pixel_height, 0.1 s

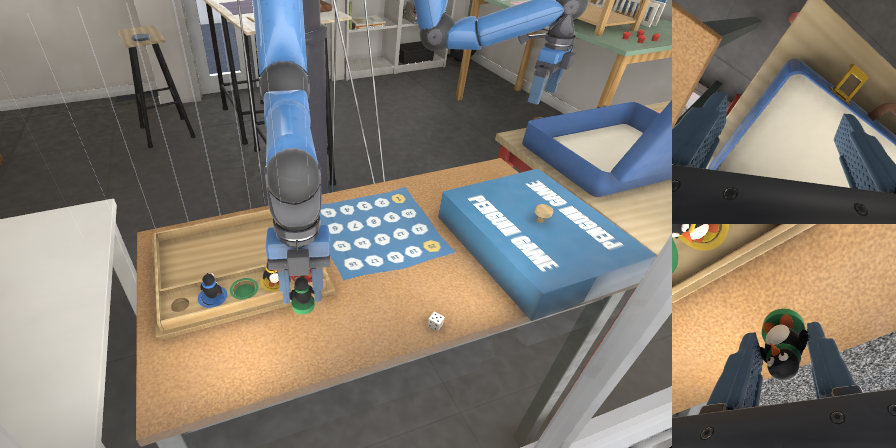R -58 554 490, 1 100 -6, 100 0 6, 41. L 564 485 1145, 0 100 0, 70 0 71, 94. Base. Camera 655, 0 64 77, 100 0 0

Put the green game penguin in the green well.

R273278112500514501490 L542092170 B500500500
